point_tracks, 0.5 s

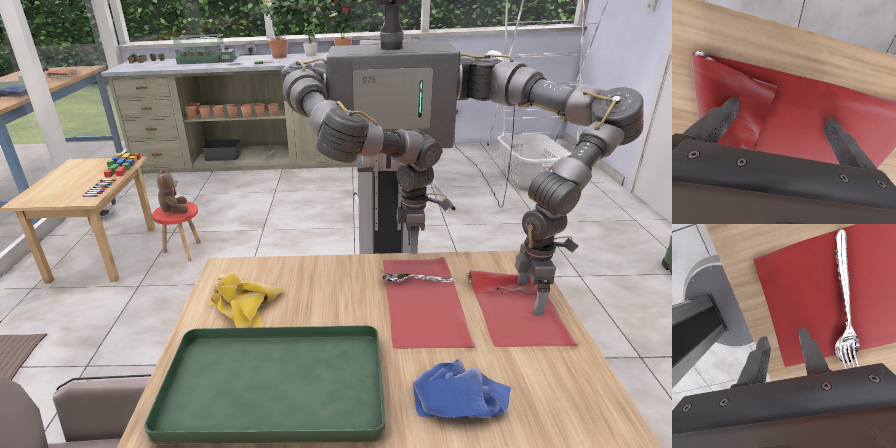R 215 59 1335, 4 90 44, -4 45 -89, 37. L 483 177 1188, 4 87 48, -2 49 -87, 110. Base. Camera 756, -4 -88 -48
0: (413.2, 205.0, 1.282)
1: (410.8, 239.3, 1.361)
2: (412.9, 249.2, 1.310)
10: (537.1, 253.6, 1.129)
11: (538.4, 311.1, 1.131)
12: (520.8, 278.9, 1.244)
base: (0.000, 0.000, 0.000)

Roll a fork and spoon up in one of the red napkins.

0: (413.4, 205.1, 1.282)
1: (411.0, 239.3, 1.361)
2: (413.1, 249.3, 1.310)
10: (545.3, 254.3, 1.129)
11: (546.6, 311.8, 1.131)
12: (528.3, 279.3, 1.245)
